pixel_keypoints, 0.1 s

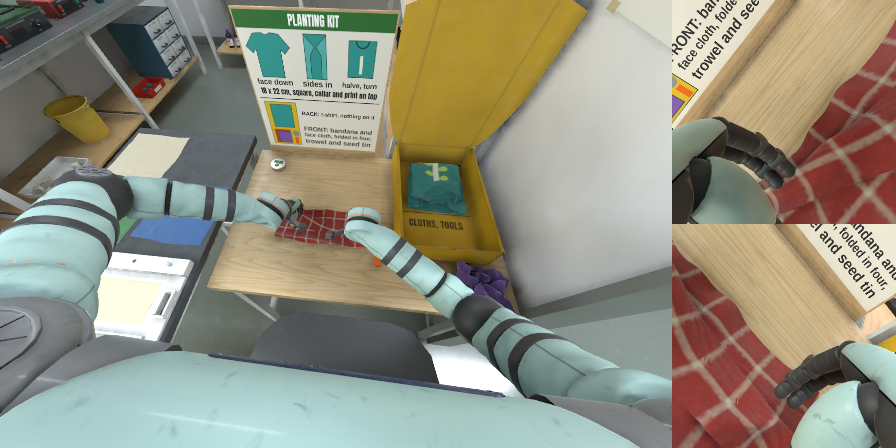R 54 16 724, 0 53 85, 5 -84 53, 48, tips 12 11 105, 18 70 105, 3 73 105. L -126 -16 744, 0 53 85, -20 83 -52, 41, tips 12 -14 104, 18 -67 106, 4 -68 106. Base. Head 7 55. Camera 1442, -1 -52 -85

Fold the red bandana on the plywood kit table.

R519474491516518500516497486t500507500i500488500m500488500 L450457494455502498459483491t500497500i500505500m500506500 B500500500
